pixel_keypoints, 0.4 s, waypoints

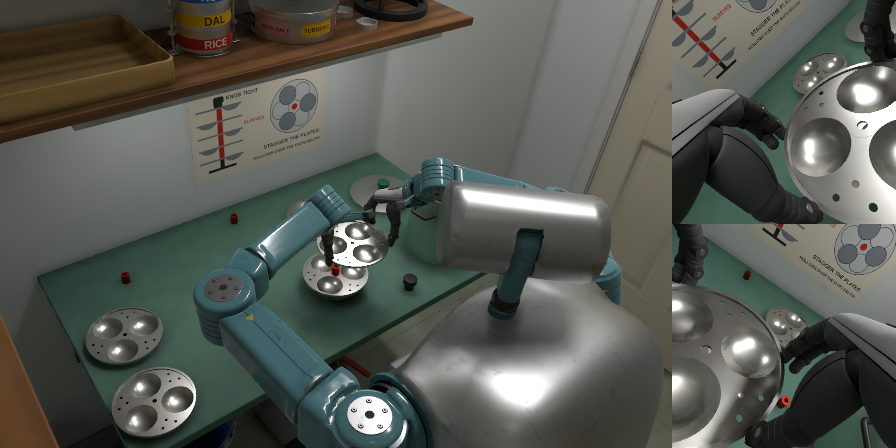R 100 14 1372, -19 82 54, -51 -55 66, 70, tips 15 4 124, 22 90 125, 4 89 125. L -34 52 1310, 7 75 66, 43 58 -70, 70, tips 15 -4 124, 21 -90 125, 4 -89 125. Base. Camera 1042, 6 -78 -62

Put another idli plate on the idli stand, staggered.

R541422529538502532520475524t507507500i500495500m500501500 L468451532481529533466497528t506498500i501502500m500500500 B500500500
